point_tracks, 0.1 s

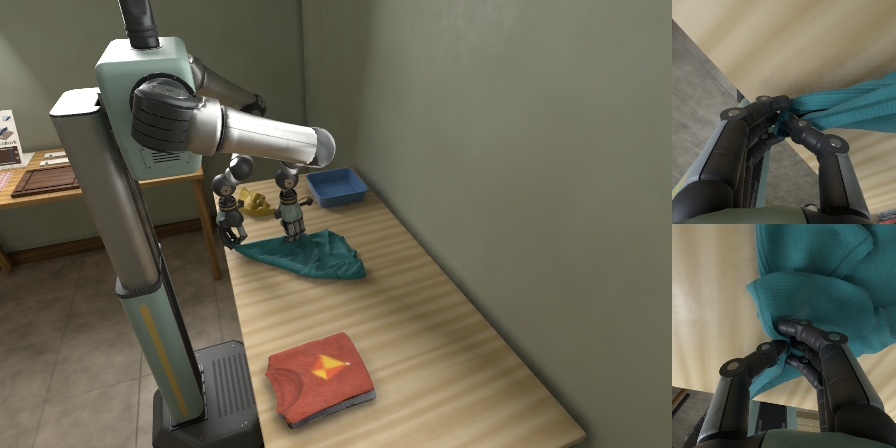R -160 44 1390, 0 82 57, 66 43 -62, 1, tips 0 -6 143, 23 3 144, 0 13 147, -23 5 145. L -363 67 1390, 1 82 57, 94 18 -27, 0, tips 0 6 143, 23 -3 144, 0 -12 147, -23 -3 144. Base. Camera 897, 0 -82 -57
0: (288.2, 206.9, 1.321)
1: (288.7, 233.8, 1.396)
2: (292.2, 236.5, 1.383)
3: (0.000, -0.006, 0.143)
4: (0.023, 0.003, 0.144)
5: (0.000, 0.013, 0.147)
6: (-0.023, 0.005, 0.145)
10: (228.8, 213.8, 1.322)
11: (236.6, 242.3, 1.388)
12: (231.8, 241.2, 1.393)
13: (0.000, 0.006, 0.143)
14: (0.023, -0.003, 0.144)
15: (0.000, -0.012, 0.147)
16: (-0.023, -0.003, 0.144)
base: (0.000, 0.000, 0.000)

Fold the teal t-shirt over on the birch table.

0: (288.4, 210.1, 1.332)
1: (288.6, 236.6, 1.407)
2: (292.5, 238.8, 1.396)
3: (0.000, 0.003, 0.139)
4: (0.023, 0.002, 0.144)
5: (0.000, 0.003, 0.143)
6: (-0.023, 0.003, 0.144)
10: (228.8, 213.8, 1.322)
11: (236.7, 242.3, 1.388)
12: (231.8, 241.2, 1.393)
13: (0.000, -0.001, 0.139)
15: (0.000, -0.001, 0.143)
